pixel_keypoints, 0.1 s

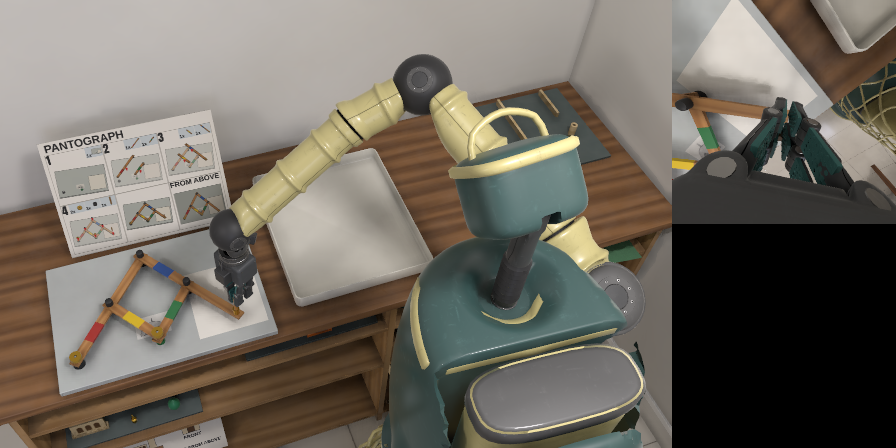R -219 159 1659, -2 63 77, 76 51 -40, 6. Base. Camera 1497, 1 -63 -78

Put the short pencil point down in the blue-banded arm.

R400559503402601502407607504 B500500500
